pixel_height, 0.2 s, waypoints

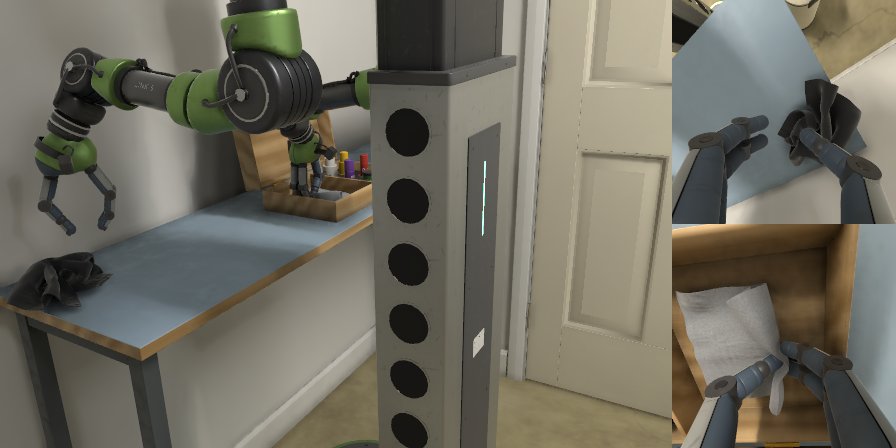R -79 414 1375, 2 100 3, -55 4 -83, 0, tips 0 -9 144, 12 4 146, -12 5 145. L -425 316 963, 8 100 2, -95 9 -29, 34, tips 0 26 146, 12 -25 147, -12 -25 147. Base. Camera 443, -1 33 94, 100 4 0

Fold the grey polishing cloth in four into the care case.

R308194037518498490500t500517491i500485493m500486493 L085222127500501500500t500500500i500501499m500500500 B500500500
